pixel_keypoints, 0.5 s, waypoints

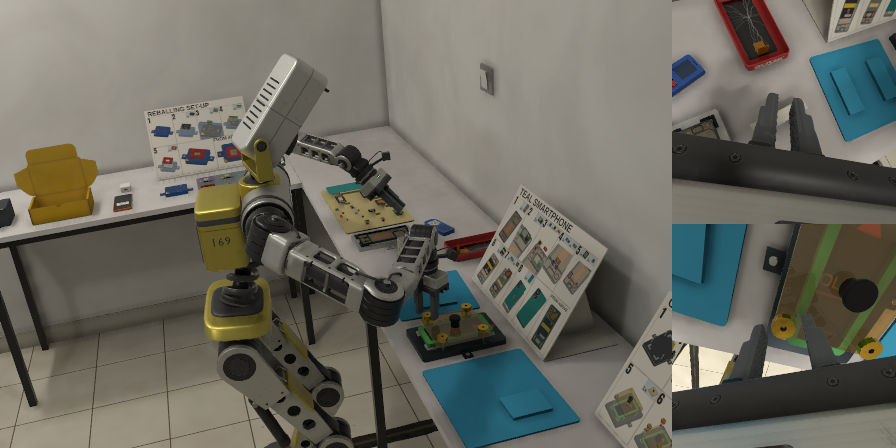R 228 220 1839, 10 90 42, 68 25 -69, 38. L 189 -52 2183, 73 69 2, -37 42 -82, 14. Base. Camera 1835, -10 -90 -42

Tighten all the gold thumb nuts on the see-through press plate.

R587572503582627504597641501 L533431500560476500564469500 B500500500
